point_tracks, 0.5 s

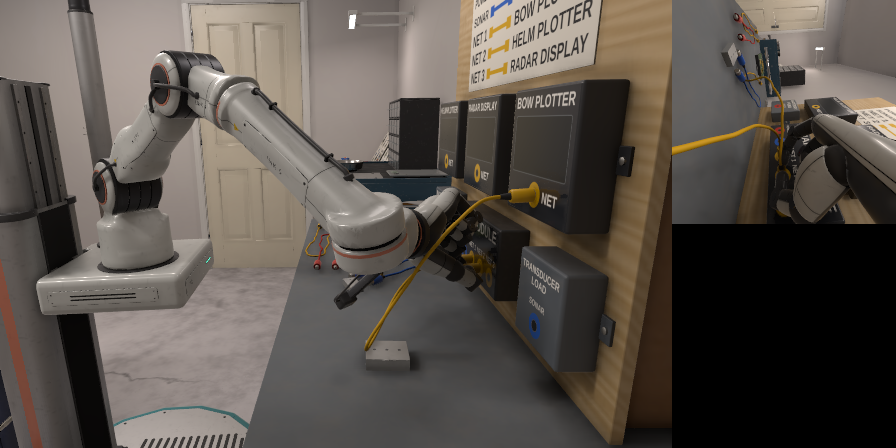R 226 72 703, 80 49 36, -2 -57 82, 1, tips 26 50 153, 33 80 155, 9 64 89, -14 62 79, -31 60 72. Base. Camera 1175, -1 -97 -23
0: (419.5, 231.8, 0.660)
1: (474.6, 270.9, 0.695)
2: (471.0, 262.7, 0.712)
3: (0.026, 0.050, 0.153)
4: (0.033, 0.080, 0.155)
5: (0.009, 0.064, 0.089)
6: (-0.014, 0.062, 0.079)
7: (-0.031, 0.060, 0.072)
base: (0.000, 0.000, 0.000)

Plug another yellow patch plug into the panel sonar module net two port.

0: (426.3, 232.0, 0.663)
1: (480.9, 270.8, 0.697)
2: (477.3, 262.9, 0.714)
3: (0.027, 0.069, 0.145)
4: (0.029, 0.065, 0.147)
6: (-0.015, 0.063, 0.077)
7: (-0.031, 0.059, 0.072)
